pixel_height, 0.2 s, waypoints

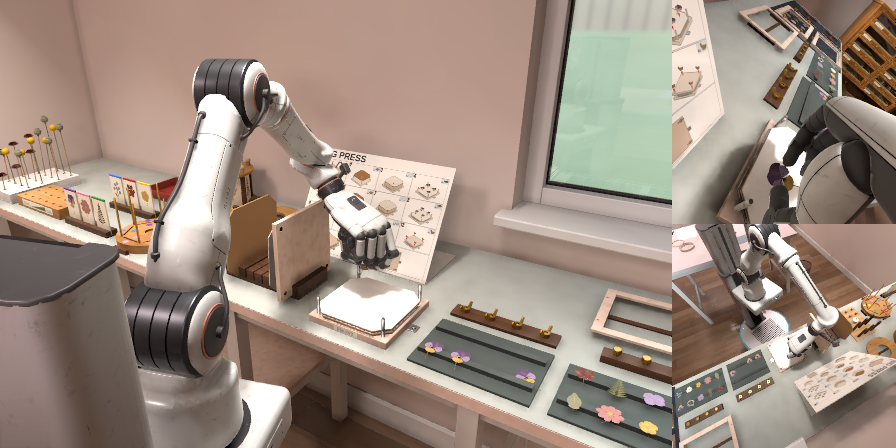R 62 585 1105, 2 100 -3, 82 -3 -58, 15, tips 25 39 155, 24 90 157, 9 62 98, -14 58 87, -31 57 79. Base. Camera 664, -1 39 92, 100 2 0

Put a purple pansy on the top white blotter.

R366276055500499499496t499503499i500498499m500500500r500500500l501500501 B500500500
